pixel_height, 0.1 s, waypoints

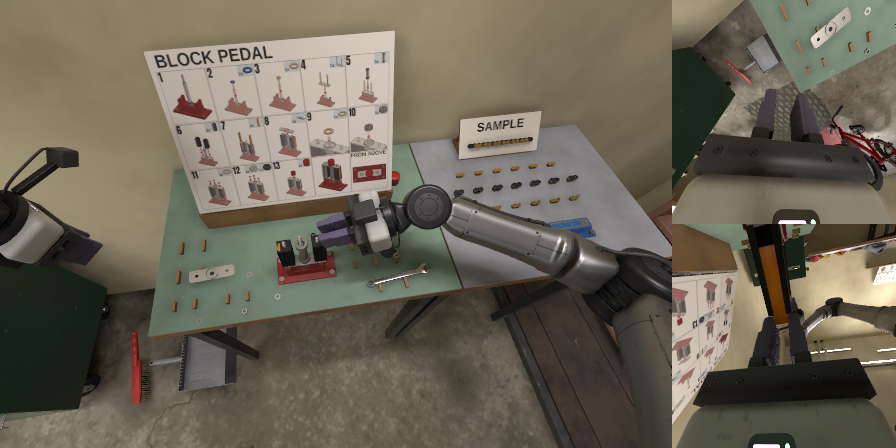R -16 461 245, -95 26 -16, 16 1 -99, 15. L -385 403 192, 9 99 14, 85 0 -53, 21. Base. Head -8 60. Camera 603, 0 87 50, 100 0 0

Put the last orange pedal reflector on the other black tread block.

R326232142500500500496 L078246201 B500500501
